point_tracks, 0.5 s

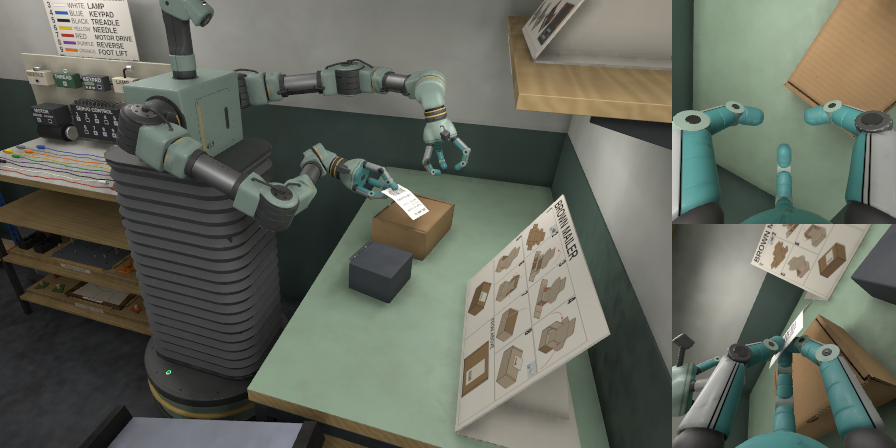R 148 -91 1139, 83 39 -39, -12 83 55, 0, tips 0 -7 147, 6 5 146, -5 5 146. L 318 -152 1240, 26 92 29, -85 37 -38, 49, tips 0 33 133, 28 -16 133, -28 -16 133. Base. Camera 645, 1 -87 -49
0: (352.4, 172.8, 1.186)
1: (391.9, 185.1, 1.133)
2: (390.4, 191.7, 1.144)
3: (0.000, -0.007, 0.147)
4: (0.006, 0.005, 0.146)
5: (-0.005, 0.005, 0.146)
10: (437.7, 128.9, 1.205)
11: (436.6, 173.9, 1.227)
12: (454.9, 166.2, 1.253)
13: (0.000, 0.033, 0.133)
14: (0.028, -0.016, 0.133)
15: (-0.028, -0.016, 0.133)
base: (0.000, 0.000, 0.000)

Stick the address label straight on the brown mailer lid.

0: (363.1, 167.0, 1.223)
1: (402.0, 178.5, 1.171)
2: (400.5, 185.0, 1.182)
3: (0.000, 0.002, 0.142)
4: (-0.004, -0.002, 0.140)
5: (0.004, -0.002, 0.140)
10: (442.9, 134.4, 1.173)
11: (443.2, 180.5, 1.196)
12: (462.5, 171.8, 1.218)
13: (0.000, 0.033, 0.134)
15: (-0.029, -0.016, 0.133)
